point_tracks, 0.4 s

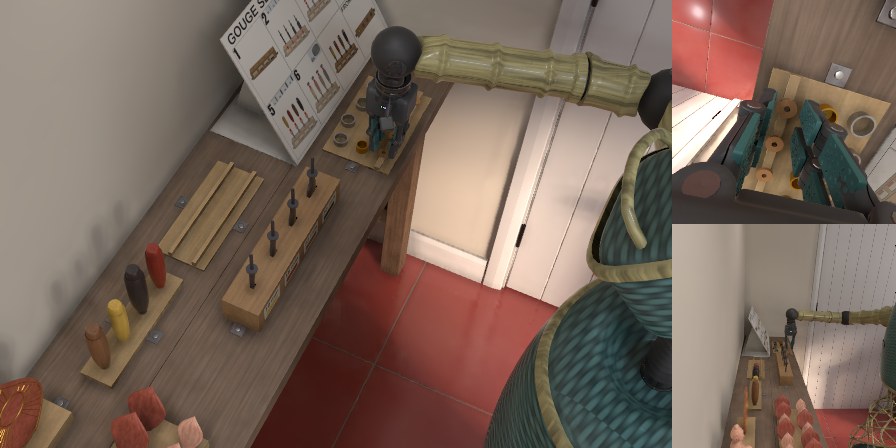R 96 -159 1894, -3 58 81, -90 -37 23, 26. Base. Camera 1497, 3 -58 -81
0: (390.5, 95.4, 1.796)
1: (397.0, 143.0, 1.888)
2: (374.8, 134.6, 1.899)
base: (0.000, 0.000, 0.000)

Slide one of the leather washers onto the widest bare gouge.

0: (388.5, 104.3, 1.813)
1: (394.7, 151.2, 1.906)
2: (372.6, 142.9, 1.916)
